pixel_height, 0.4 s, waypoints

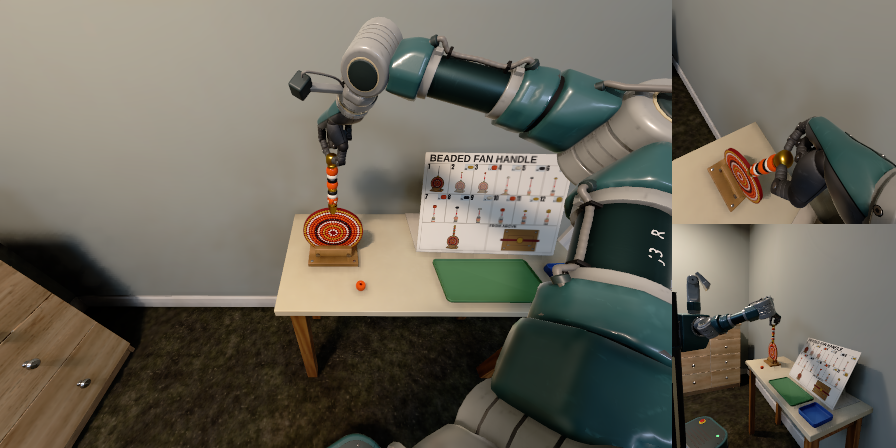R -9 239 471, 0 100 -1, -43 1 90, 10, tips 18 29 106, 17 64 108, 6 44 65, -10 41 58, -21 41 53. Base. Head -25 42. Camera 554, 0 67 74, 100 0 0

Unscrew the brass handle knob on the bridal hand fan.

R331160315501403500490t501507497i502492497m500501499r500501498l500501499 B500500500 E501500
